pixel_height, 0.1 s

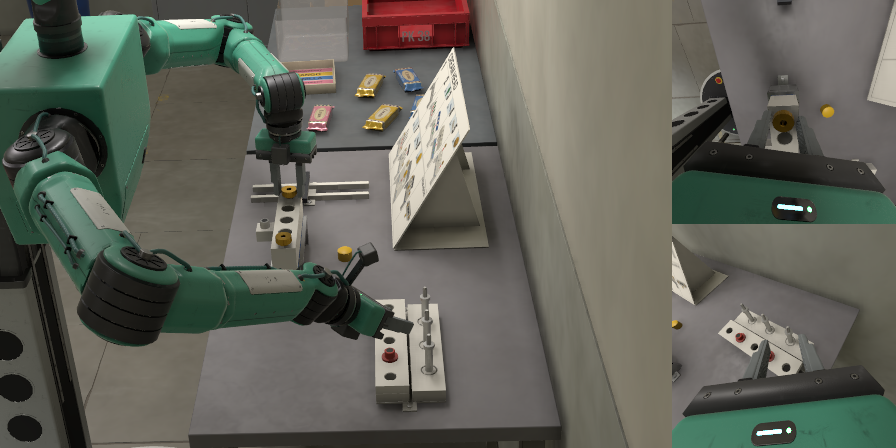R 40 1037 1461, 62 60 50, 62 0 -78, 42. L -147 1059 1951, 0 100 0, 97 0 -26, 37. Base. Camera 1195, -3 51 86, 100 5 0

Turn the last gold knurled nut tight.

R393319158 L288188137500500500484 B500500500
